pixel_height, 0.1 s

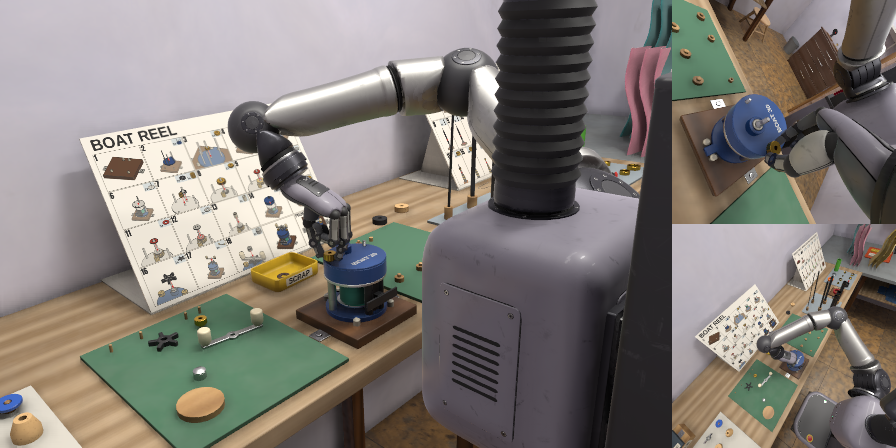R -26 319 745, 0 100 0, 91 0 -41, 7, tips 13 25 104, 13 53 106, 5 36 62, -8 33 55. Base. Camera 429, -2 35 94, 100 5 0

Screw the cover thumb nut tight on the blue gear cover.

R328251110500557500496t500503500i500497500m500500500r500500500 B500500500
